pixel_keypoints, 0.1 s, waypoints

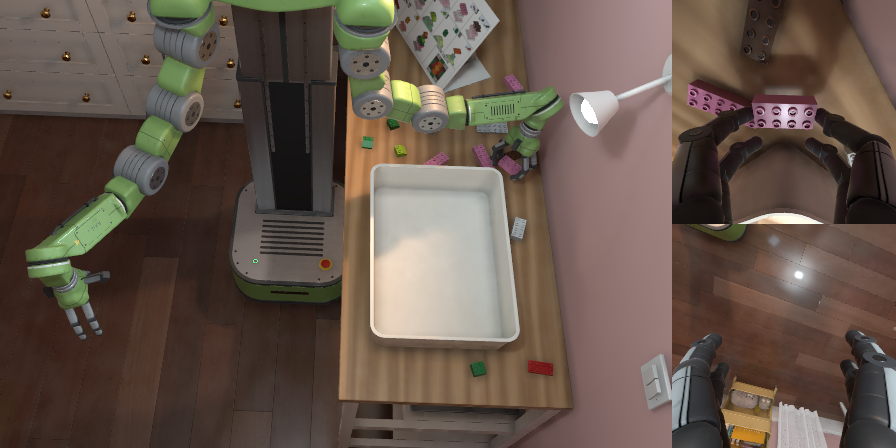R -600 196 1575, -2 47 88, 31 84 -44, 126, tips 18 -74 147, 18 74 147, -18 74 147, -18 -74 147. L 501 -167 1912, -17 58 79, 69 65 -33, 60, tips 18 38 147, 18 -38 147, -18 -32 147, -18 33 146. Base. Camera 1648, 3 -48 -88

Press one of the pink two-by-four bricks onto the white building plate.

R235587500247577500256658499t500500500i500500500m500500500r500500500 L686369501678422502661401500t500496499i500507499m500501500r500499500 B393501503
